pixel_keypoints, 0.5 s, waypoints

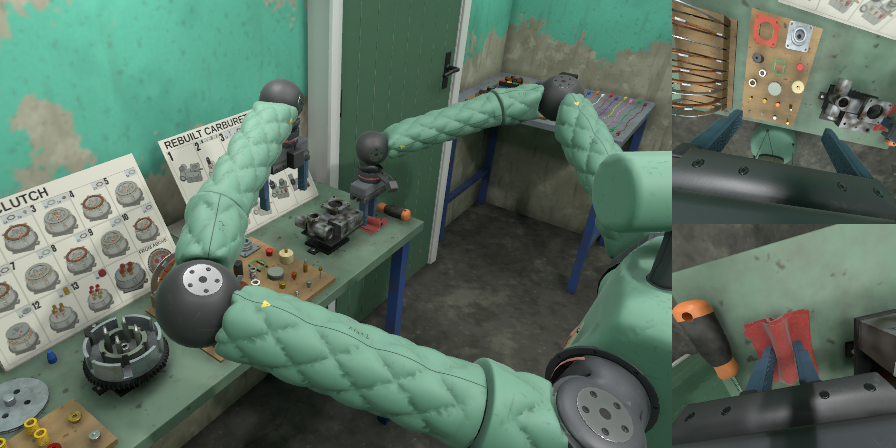R 87 -17 1521, -3 85 52, -62 39 -68, 27. L -113 -65 1199, -2 86 51, 61 -40 68, 110. Base. Camera 1626, 2 -86 -52

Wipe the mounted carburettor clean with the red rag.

R533432501533488497527493505 L446378500467439500427471500 B500500500
